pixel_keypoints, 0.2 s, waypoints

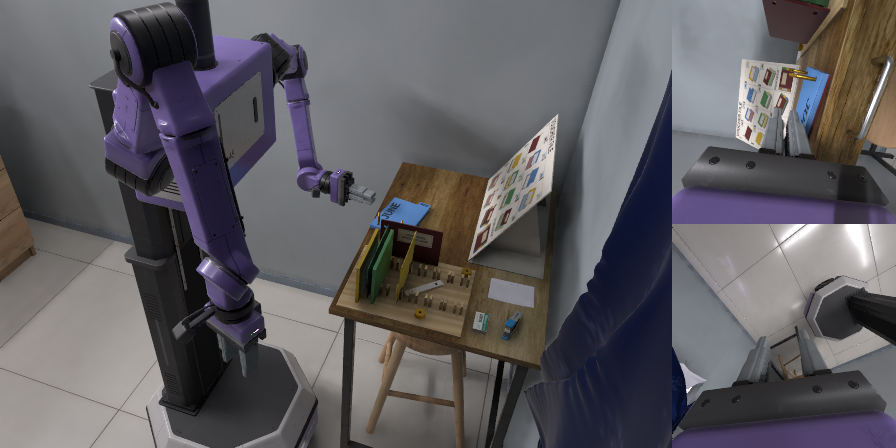R -167 236 990, -2 79 61, -76 -40 50, 40. L 98 -77 1647, 85 33 -41, -1 80 61, 10. Base. Camera 992, 1 -80 -61

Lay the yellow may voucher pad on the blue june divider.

R398629500 L497434495531460497533445493 B500500500
